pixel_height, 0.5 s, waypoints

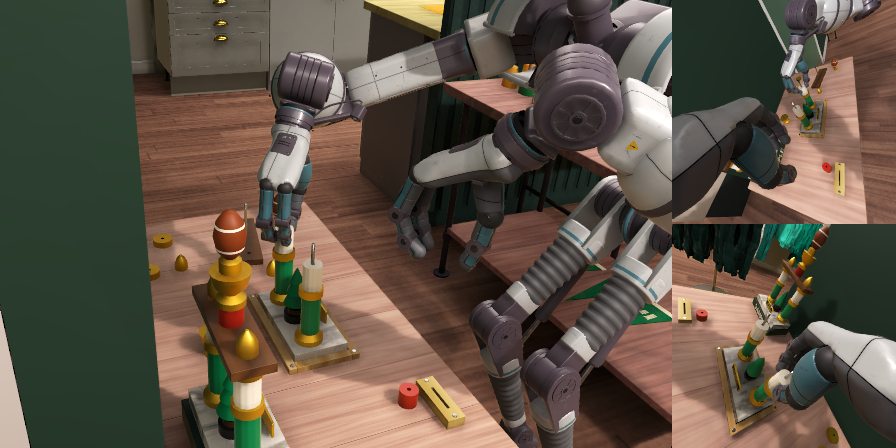R -56 533 982, -1 100 -1, -36 -1 -93, 22, tips 22 35 153, 34 77 154, 9 77 154. L 158 403 713, 0 100 0, 86 0 -51, 39, tips 22 -28 153, 33 -87 154, 9 -88 154. Base. Camera 698, 3 47 88, 100 -6 0

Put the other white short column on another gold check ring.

R283228165500500500502t500499500i500501500m500501500 L444248295500500500499t500500500i500500500m500500500 B500500500
